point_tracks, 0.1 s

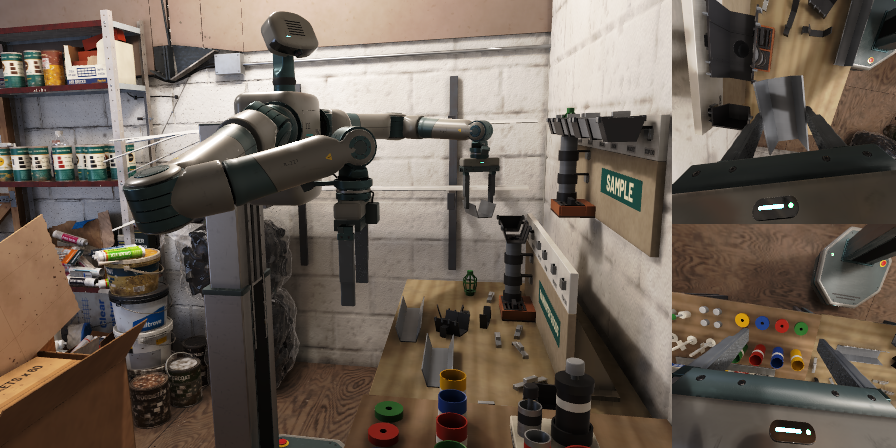R 37 117 995, 3 98 18, 22 -19 96, 128. L 505 -68 1894, 3 98 18, -100 4 -9, 75. Base. Camera 640, -3 -98 -18
0: (353.2, 222.6, 0.973)
1: (346.8, 298.7, 0.924)
2: (361.5, 274.9, 1.066)
10: (478.2, 169.9, 1.873)
11: (464.5, 204.4, 1.890)
12: (490.5, 203.3, 1.898)
base: (0.000, 0.000, 0.000)

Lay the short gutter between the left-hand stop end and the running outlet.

0: (353.2, 222.6, 0.973)
1: (346.8, 298.8, 0.924)
2: (361.5, 275.0, 1.065)
10: (495.3, 165.3, 1.852)
11: (481.6, 199.9, 1.879)
12: (507.6, 199.4, 1.869)
